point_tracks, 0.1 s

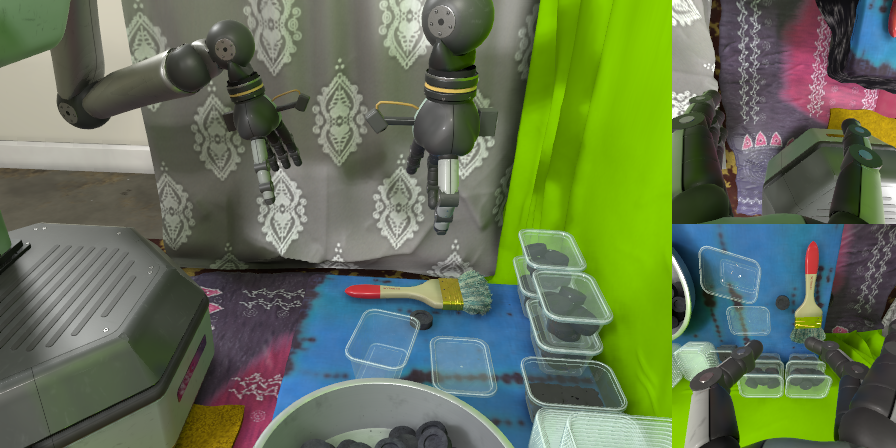R 131 -20 711, 0 87 49, 1 -49 87, 46, tips 0 -33 145, 23 103 129, 0 31 147, -23 103 129. L -103 -84 978, 27 86 44, -10 48 -87, 126, tips 0 76 145, 23 -74 147, 0 -74 147, -23 -74 147. Camera 509, 0 -88 -48
0: (446.1, 117.6, 0.652)
1: (440.8, 220.0, 0.683)
2: (433.1, 196.1, 0.740)
3: (0.000, -0.033, 0.145)
4: (0.023, 0.103, 0.129)
5: (0.000, 0.031, 0.147)
6: (-0.023, 0.103, 0.129)
10: (253.6, 111.7, 0.926)
11: (267.9, 193.5, 0.915)
12: (284.2, 160.2, 1.042)
13: (0.000, 0.076, 0.145)
14: (0.023, -0.074, 0.147)
15: (0.000, -0.074, 0.147)
16: (-0.023, -0.074, 0.147)

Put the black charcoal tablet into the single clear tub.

0: (444.7, 133.1, 0.662)
1: (439.6, 233.4, 0.692)
2: (432.0, 208.8, 0.750)
10: (254.7, 123.0, 0.935)
11: (268.9, 204.1, 0.924)
12: (284.9, 169.8, 1.051)
